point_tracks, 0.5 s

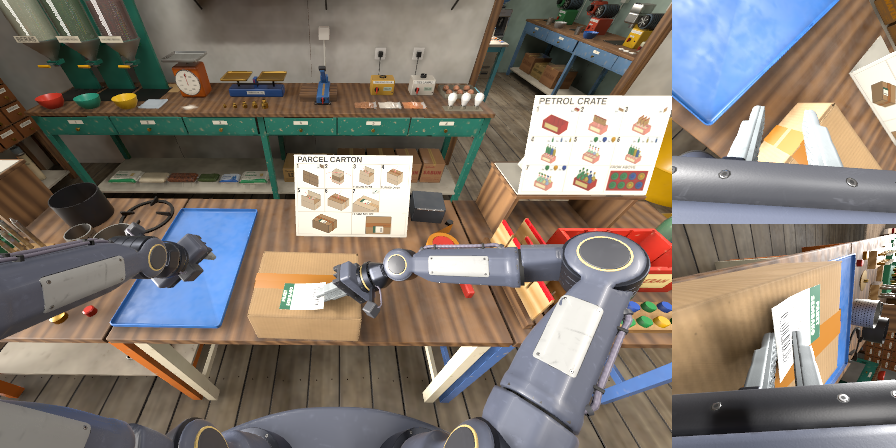R -32 179 692, -79 41 45, -61 -58 -54, 14. L -319 93 655, 1 18 98, 70 -70 12, 35. Base. Head 0 45. Camera 1594, 0 -71 -71
0: (362.1, 278.7, 0.638)
1: (326.8, 296.6, 0.702)
2: (318.2, 290.7, 0.683)
10: (172.4, 259.2, 0.537)
11: (211.0, 253.4, 0.658)
12: (193.6, 269.8, 0.652)
base: (0.000, 0.000, 0.000)
head: (0.000, 0.785)

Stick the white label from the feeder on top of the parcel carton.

0: (373.5, 273.4, 0.621)
1: (337.2, 292.3, 0.685)
2: (331.7, 288.9, 0.675)
10: (172.5, 259.2, 0.536)
11: (211.2, 253.3, 0.658)
12: (193.7, 269.7, 0.651)
